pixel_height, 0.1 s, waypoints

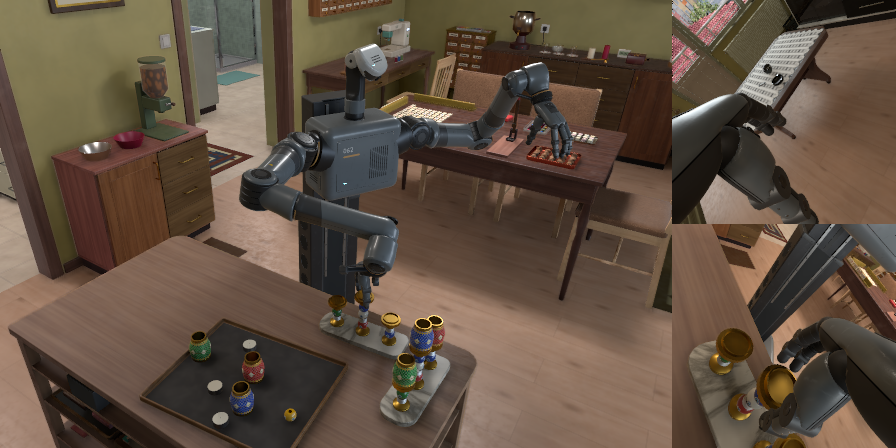R 93 872 1169, 1 100 0, -9 0 100, 60, tips 16 8 124, 27 84 125, 6 84 125, -13 40 61. L 653 572 1533, 0 100 0, -49 0 87, 96, tips 17 13 122, 29 -106 123, 6 -107 125, -18 -107 121. Camera 1020, 1 49 87, 100 -2 0

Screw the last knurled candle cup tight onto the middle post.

R363293147500447501499t500501500i501501500m500501500r500500505 L543146449500500500500
